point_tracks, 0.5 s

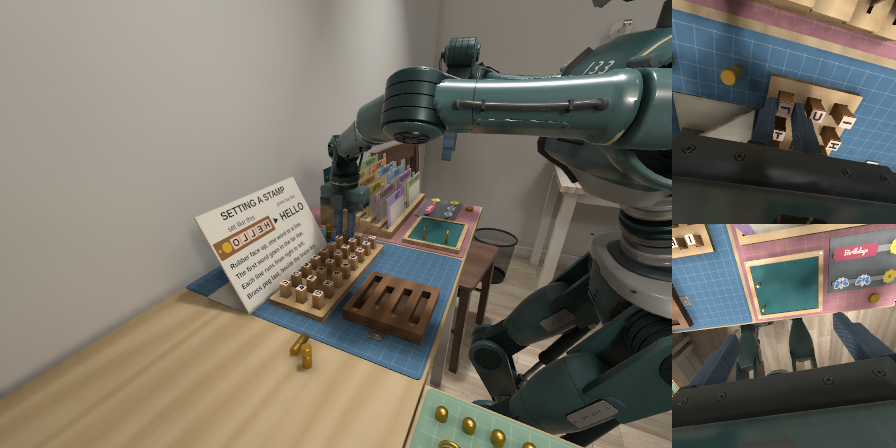R 275 -179 786, 1 91 40, 38 -38 84, 110. L 22 21 812, 1 91 41, 89 18 -43, 19. Base. Camera 387, -1 -91 -40
0: (455.1, 96.3, 0.737)
1: (445.5, 154.6, 0.731)
2: (450.3, 144.8, 0.841)
10: (343.8, 185.4, 0.763)
11: (351.0, 232.8, 0.804)
12: (337.0, 229.9, 0.821)
base: (0.000, 0.000, 0.000)

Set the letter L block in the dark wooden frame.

0: (455.2, 96.3, 0.737)
1: (445.6, 154.6, 0.731)
2: (450.4, 144.8, 0.841)
10: (343.9, 179.9, 0.758)
11: (347.6, 227.2, 0.802)
12: (340.4, 225.8, 0.811)
